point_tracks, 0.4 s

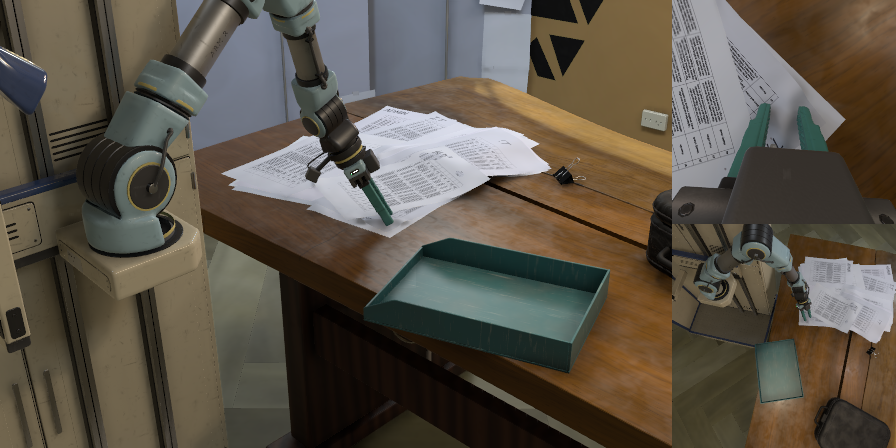R 101 -18 1728, 51 77 38, -1 44 -90, 28. Camera 1520, -4 -90 -44
0: (355.3, 165.7, 1.682)
1: (385.2, 208.6, 1.749)
2: (386.2, 219.1, 1.706)

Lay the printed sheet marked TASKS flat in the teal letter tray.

0: (355.6, 165.9, 1.685)
1: (385.2, 210.0, 1.747)
2: (386.0, 218.0, 1.715)
